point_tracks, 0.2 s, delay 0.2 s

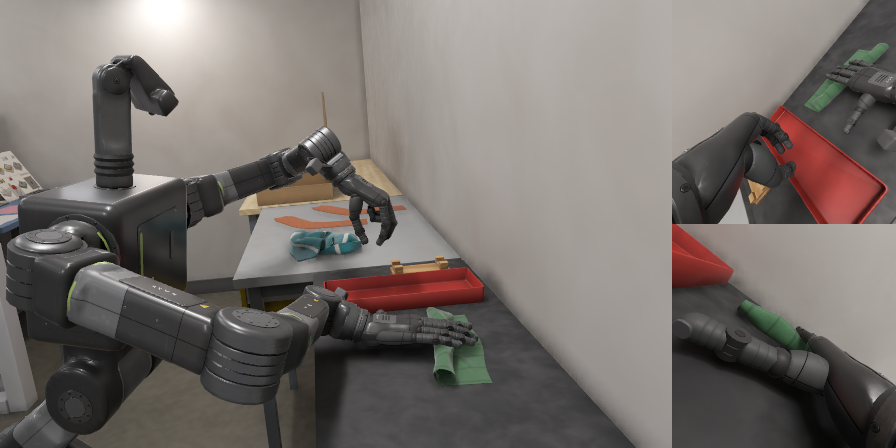R 164 252 971, 55 82 15, 82 -52 -23, 96, tips 122 2 29, 26 145 96, 5 145 109, -17 140 103, -40 123 85. L 78 30 1151, 8 97 23, -96 1 29, 18, tips 15 -30 124, 24 -63 125, 7 -63 125, -10 -41 66, -22 -39 60. Base. Camera 1269, -9 -97 -24
0: (390.4, 311.1, 0.953)
1: (399.0, 379.3, 0.984)
2: (455.2, 349.6, 0.957)
3: (0.122, 0.002, 0.029)
4: (0.026, 0.145, 0.096)
5: (0.005, 0.145, 0.109)
6: (-0.017, 0.140, 0.103)
7: (-0.040, 0.123, 0.085)
10: (367.7, 181.2, 1.123)
11: (362.9, 237.3, 1.157)
12: (380.5, 237.2, 1.146)
13: (0.015, -0.030, 0.124)
14: (0.024, -0.063, 0.125)
15: (0.007, -0.063, 0.125)
16: (-0.010, -0.041, 0.066)
17: (-0.022, -0.039, 0.060)
base: (0.000, 0.000, 0.000)

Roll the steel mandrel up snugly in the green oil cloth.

0: (413.8, 311.1, 0.948)
1: (420.9, 379.7, 0.979)
2: (478.3, 350.3, 0.953)
4: (0.026, 0.143, 0.098)
10: (367.9, 181.2, 1.123)
11: (363.1, 237.3, 1.157)
12: (380.6, 237.2, 1.146)
13: (0.015, -0.029, 0.124)
15: (0.006, -0.064, 0.125)
17: (-0.021, -0.040, 0.059)
